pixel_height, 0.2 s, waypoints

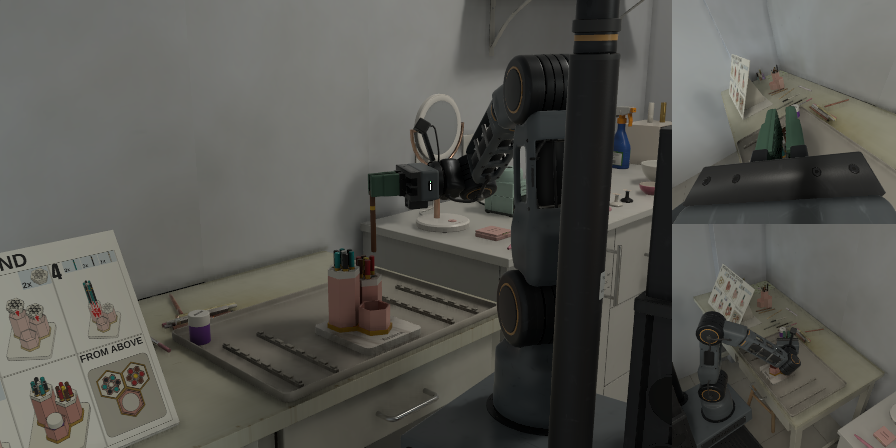R 66 260 1297, -98 2 -19, -19 1 98, 9. Base. Camera 537, -1 25 97, 100 2 0

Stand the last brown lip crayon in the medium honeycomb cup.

R376198251500499500497 B500500500
